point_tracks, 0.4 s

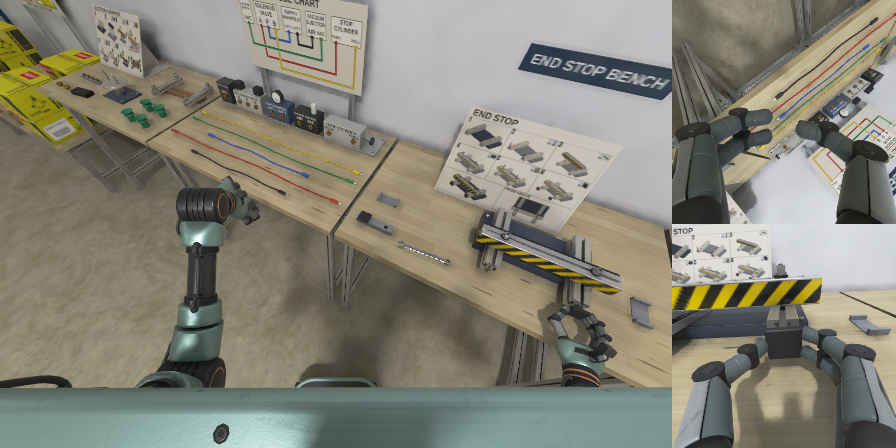R 620 236 656, 50 -63 59, 86 41 -30, 34, tips 0 -25 145, 12 25 146, -12 26 146. L -251 -68 707, -2 -15 99, -50 -85 -14, 23, tips 0 21 130, 12 -19 131, -12 -19 130. Base. Head 0 54. Camera 1572, 0 -58 -81
0: (578.3, 358.5, 0.585)
1: (563.7, 309.1, 0.664)
2: (587.5, 319.9, 0.648)
3: (0.000, -0.025, 0.145)
4: (0.012, 0.025, 0.146)
5: (-0.012, 0.026, 0.146)
10: (227.6, 201.1, 0.588)
11: (240.5, 191.7, 0.704)
12: (248.9, 205.0, 0.710)
13: (0.000, 0.021, 0.130)
14: (0.012, -0.019, 0.131)
15: (-0.012, -0.019, 0.130)
base: (0.000, 0.000, 0.000)
head: (-0.001, 0.948)

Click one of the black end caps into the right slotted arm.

0: (577.3, 354.2, 0.590)
1: (566.4, 307.3, 0.667)
2: (583.4, 315.1, 0.655)
3: (0.000, 0.001, 0.134)
4: (0.012, 0.003, 0.139)
5: (-0.012, 0.004, 0.139)
head: (-0.003, 0.947)
